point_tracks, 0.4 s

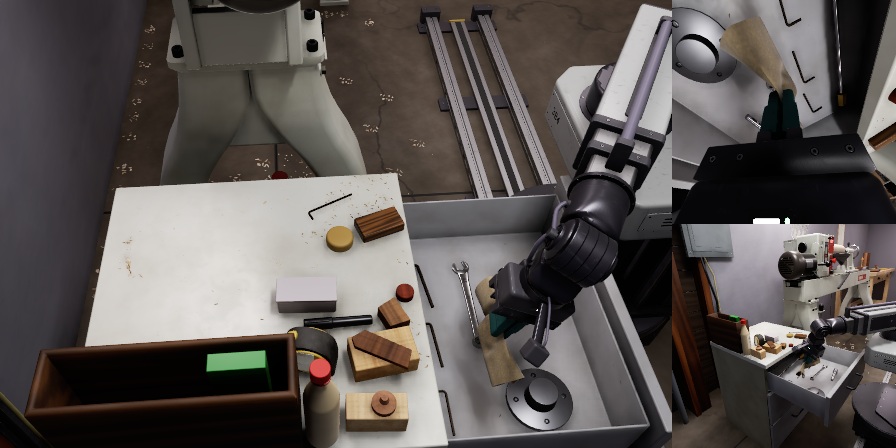R 236 141 895, -33 58 75, -94 -28 -20, 3. Base. Camera 1383, 0 -63 -77
0: (549.3, 278.5, 0.806)
1: (507.4, 323.6, 0.898)
2: (493.1, 319.7, 0.893)
base: (0.000, 0.000, 0.000)

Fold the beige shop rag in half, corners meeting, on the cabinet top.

0: (559.7, 256.5, 0.769)
1: (513.9, 305.7, 0.860)
2: (500.9, 302.0, 0.856)
